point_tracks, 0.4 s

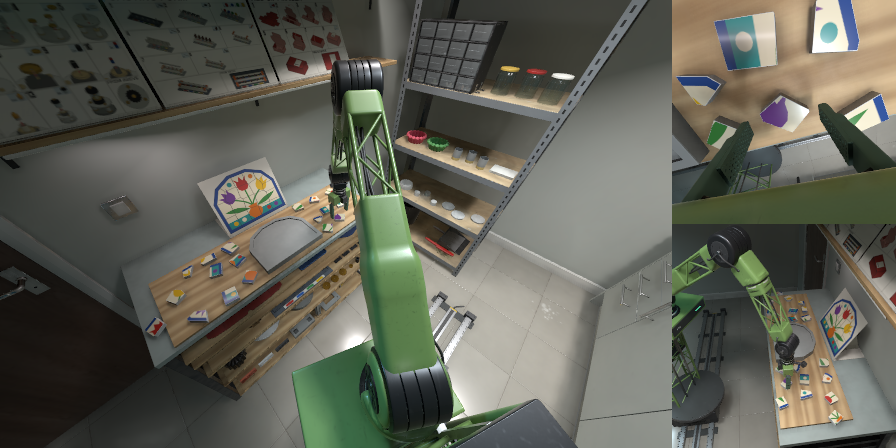R 18 -62 1202, 1 71 70, 75 -47 47, 88. Base. Camera 1740, 0 -71 -70
0: (338.3, 193.5, 1.118)
1: (330.7, 216.1, 1.177)
2: (345.7, 207.1, 1.227)
base: (0.000, 0.000, 0.000)

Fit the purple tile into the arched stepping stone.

0: (339.2, 195.2, 1.124)
1: (331.3, 217.5, 1.183)
2: (346.3, 208.6, 1.234)
